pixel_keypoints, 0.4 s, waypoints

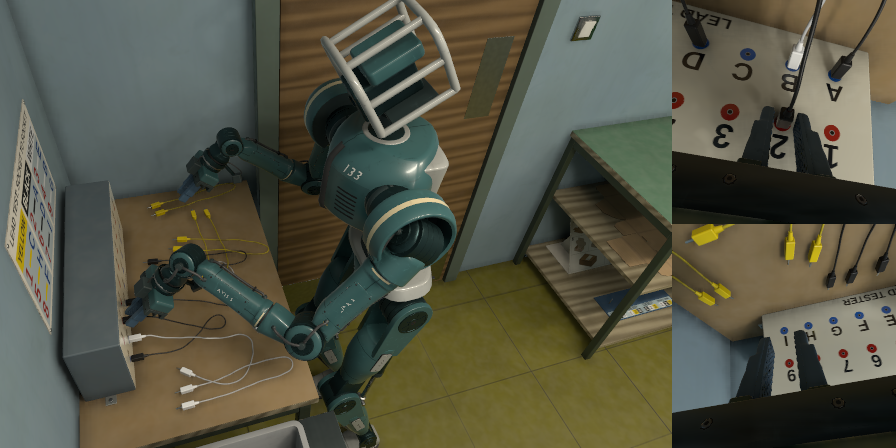R -424 -83 1487, -69 64 35, 32 69 -65, 22. L -463 209 1214, -70 63 33, 31 69 -65, 21. Base. Camera 1176, 8 -71 -70

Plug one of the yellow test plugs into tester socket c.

R374410500 L330582493299643491298617495 B500500500
